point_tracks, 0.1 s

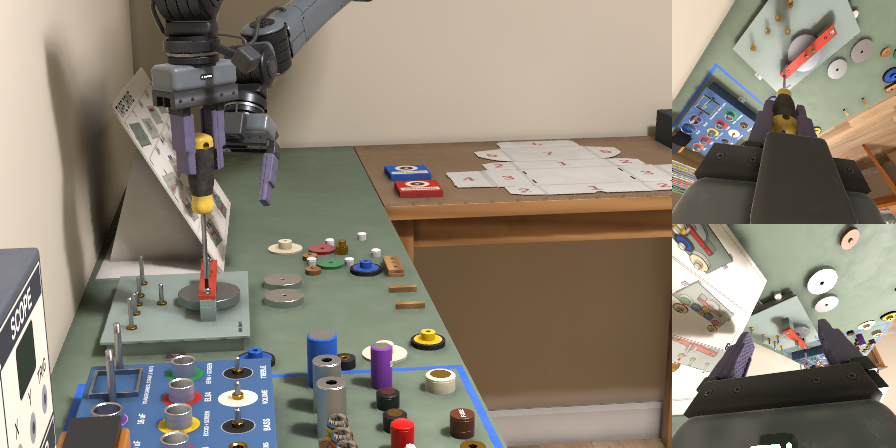R -154 -44 1632, -10 95 -29, 97 4 -22, 90. L -169 -78 1367, 3 96 27, 74 -20 64, 31. Base. Camera 526, -2 -96 -27
0: (241.9, 119.0, 1.666)
1: (196.5, 192.5, 1.644)
2: (267.2, 194.9, 1.620)
10: (192.7, 63.6, 1.335)
11: (215.7, 156.8, 1.384)
12: (182.1, 163.6, 1.351)
base: (0.000, 0.000, 0.000)

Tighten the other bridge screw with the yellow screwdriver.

0: (242.4, 119.0, 1.667)
1: (197.2, 192.5, 1.645)
2: (267.8, 194.9, 1.620)
10: (194.5, 66.8, 1.337)
11: (207.2, 162.9, 1.370)
12: (190.9, 163.9, 1.365)
